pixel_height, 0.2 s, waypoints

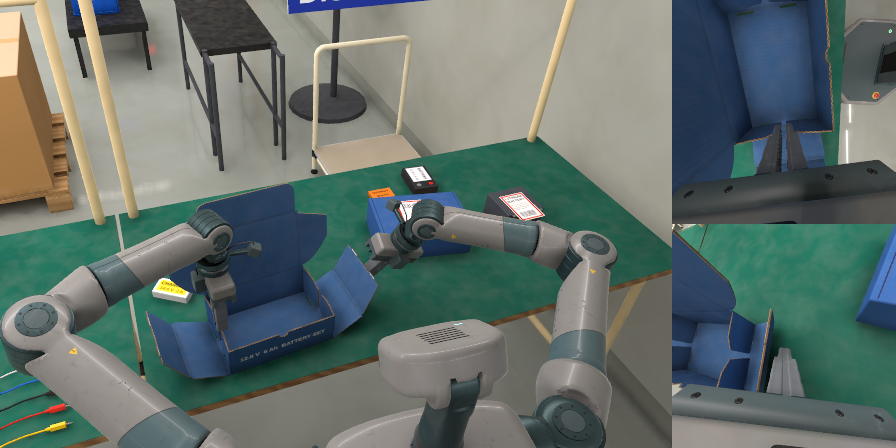R 99 1017 1022, -51 85 14, 81 42 40, 0. L -210 993 852, 0 100 1, 44 1 -90, 8. Base. Camera 1077, 3 64 77, 100 -4 0

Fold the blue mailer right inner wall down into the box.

R350272075498501508525 L219326067499500500504 B500500500
